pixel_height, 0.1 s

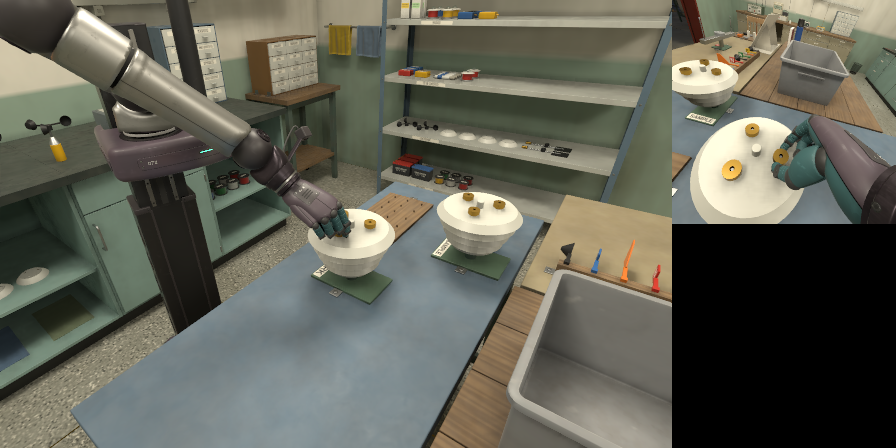R -9 415 669, 32 90 29, 72 -3 -69, 9, tips 17 32 124, 15 67 125, 7 44 70, -10 41 63, -21 40 57. Base. Camera 577, -1 51 86, 100 3 0

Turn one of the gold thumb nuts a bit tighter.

R337229161500521500491t500514496i502486497m500500499r500500499l500500499 B500500500
